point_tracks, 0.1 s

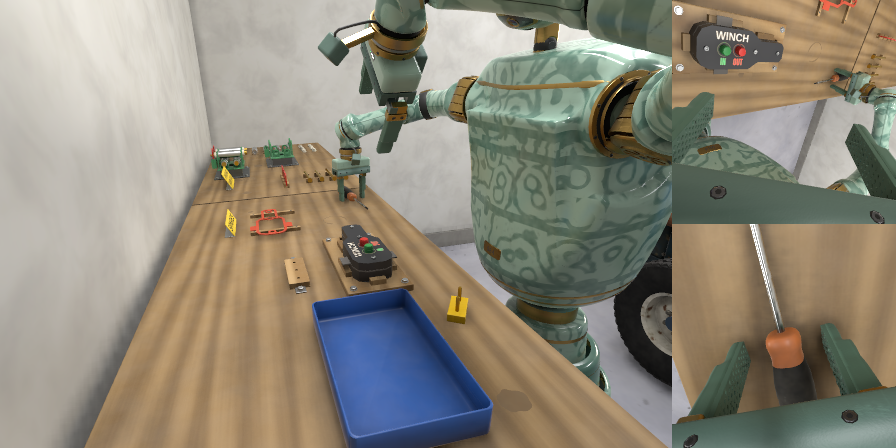R 51 -90 1242, 5 94 34, -92 17 -34, 60. L 59 -166 587, -10 48 87, -19 -87 45, 110. Base. Camera 375, -5 -93 -35
0: (349.7, 157.5, 1.201)
1: (362.3, 193.0, 1.255)
2: (339.5, 196.6, 1.228)
10: (392.2, 43.8, 0.483)
11: (364.8, 83.2, 0.617)
12: (384.7, 147.2, 0.558)
base: (0.000, 0.000, 0.000)

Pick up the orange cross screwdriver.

0: (349.6, 157.3, 1.201)
1: (356.6, 193.7, 1.249)
2: (345.2, 195.6, 1.235)
10: (391.6, 44.1, 0.483)
11: (367.3, 92.6, 0.608)
12: (381.0, 136.7, 0.567)
